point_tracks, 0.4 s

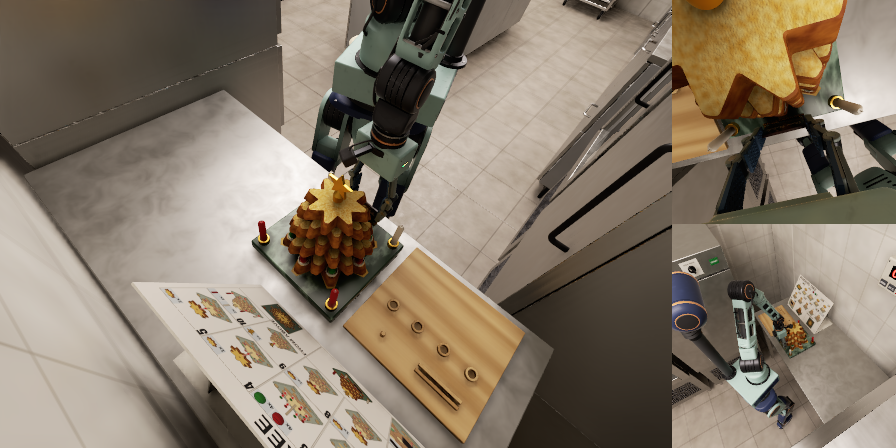R 68 -48 693, -12 56 82, -72 -62 32, 69. Base. Camera 608, 11 -55 -82
0: (378.9, 161.5, 0.595)
1: (381.7, 213.3, 0.679)
2: (351.3, 189.2, 0.707)
base: (0.000, 0.000, 0.000)

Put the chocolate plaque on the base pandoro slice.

0: (377.6, 164.2, 0.601)
1: (380.2, 215.0, 0.685)
2: (350.6, 191.5, 0.713)
